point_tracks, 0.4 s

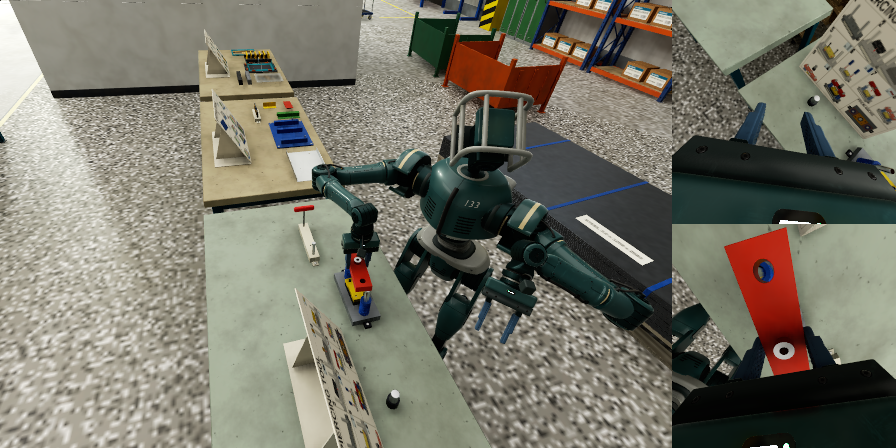R 70 131 1164, -7 76 65, -98 6 -17, 52. L 375 260 853, -41 91 4, -84 -39 38, 50. Base. Camera 1024, 6 -76 -65
0: (360.2, 236.0, 1.086)
1: (366.7, 261.9, 1.170)
2: (345.5, 263.6, 1.158)
10: (511.6, 285.8, 0.848)
11: (475.9, 323.4, 0.866)
12: (505.1, 338.2, 0.840)
base: (0.000, 0.000, 0.000)

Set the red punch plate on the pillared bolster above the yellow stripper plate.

0: (363.8, 238.5, 1.089)
1: (368.2, 263.4, 1.175)
2: (350.6, 266.5, 1.159)
10: (512.0, 285.5, 0.848)
11: (476.3, 323.1, 0.866)
12: (505.5, 338.0, 0.840)
